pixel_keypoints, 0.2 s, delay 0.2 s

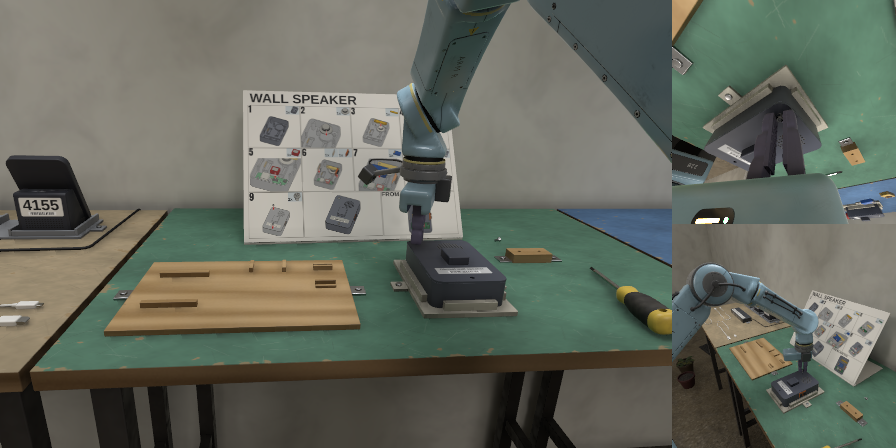R 130 15 695, -2 95 31, 30 -29 91, 8. Base. Camera 1091, 3 -95 -31

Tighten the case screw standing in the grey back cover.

R589401496576515509589513483 B500500500
